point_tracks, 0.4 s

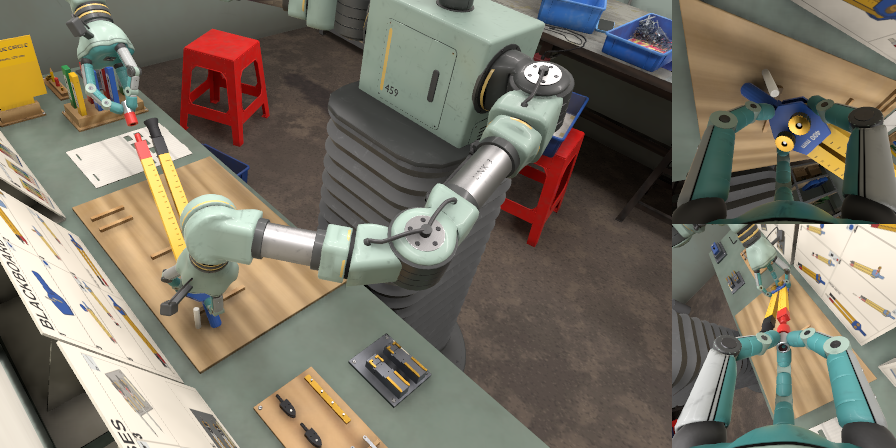R -370 -208 930, 35 94 -2, -78 30 55, 8, tips 0 -13 144, 11 6 143, -10 6 143. L -228 116 914, -26 46 85, -96 -16 -21, 50, tips 0 39 146, 17 -11 145, -34 -21 146. Base. Camera 1586, 10 -74 -67
0: (101.9, 41.9, 0.933)
1: (129.9, 101.6, 0.923)
2: (120.8, 108.5, 0.938)
3: (0.000, -0.013, 0.144)
4: (0.011, 0.006, 0.143)
5: (-0.010, 0.006, 0.143)
10: (207.5, 262.5, 0.812)
11: (183.0, 287.3, 0.907)
12: (224.1, 292.8, 0.921)
13: (0.000, 0.039, 0.146)
14: (0.017, -0.011, 0.145)
15: (-0.034, -0.021, 0.146)
base: (0.000, 0.000, 0.000)

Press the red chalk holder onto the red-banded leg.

0: (103.1, 44.8, 0.932)
1: (129.7, 105.7, 0.924)
2: (123.3, 110.5, 0.935)
3: (0.000, 0.001, 0.136)
4: (-0.009, -0.004, 0.130)
5: (0.009, -0.005, 0.130)
10: (207.7, 262.3, 0.812)
11: (187.5, 287.3, 0.908)
12: (219.7, 291.7, 0.919)
13: (0.000, 0.025, 0.143)
14: (0.014, -0.009, 0.144)
15: (-0.019, -0.006, 0.140)
